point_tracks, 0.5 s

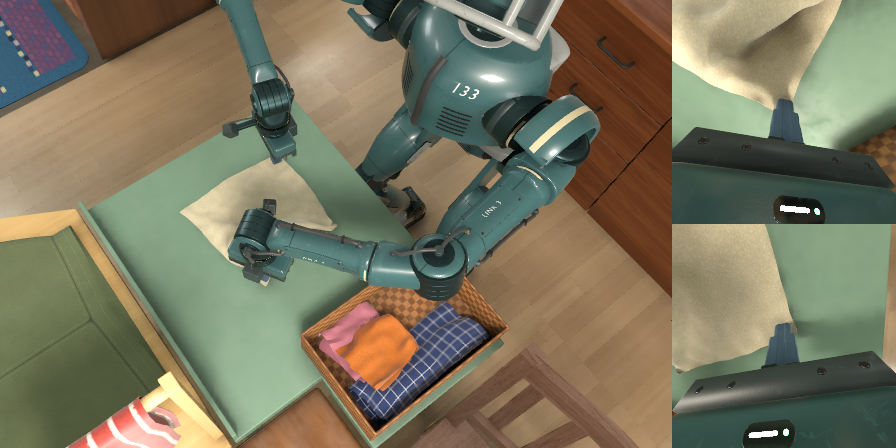R -127 -142 1375, -4 42 91, -46 -81 36, 0. L -140 98 1265, -4 41 91, 92 36 -12, 0. Base. Camera 1212, 4 -42 -91
0: (272.3, 124.5, 1.266)
1: (277.0, 159.8, 1.372)
2: (273.0, 152.5, 1.379)
10: (259.3, 250.2, 1.156)
11: (268.0, 275.1, 1.264)
12: (258.6, 271.3, 1.266)
base: (0.000, 0.000, 0.000)

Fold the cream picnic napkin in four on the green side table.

0: (272.6, 127.5, 1.275)
1: (277.3, 162.5, 1.380)
2: (273.2, 155.1, 1.387)
10: (259.4, 252.4, 1.166)
11: (268.1, 277.0, 1.274)
12: (258.8, 273.2, 1.276)
